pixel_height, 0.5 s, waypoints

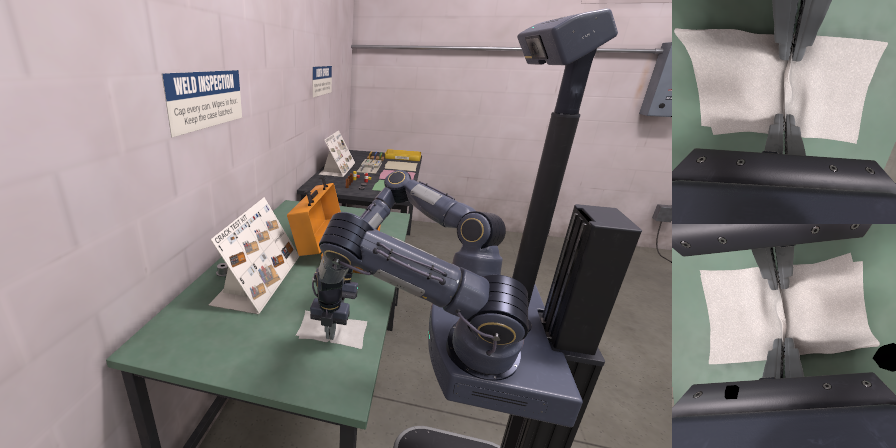R 20 788 1024, -9 93 -37, -97 0 24, 3. L -1 789 940, 2 99 11, 97 0 -24, 2. Base. Camera 804, 1 40 92, 100 -2 0

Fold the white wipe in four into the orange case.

R336313027500500500501 L330331025500500500501 B500500500
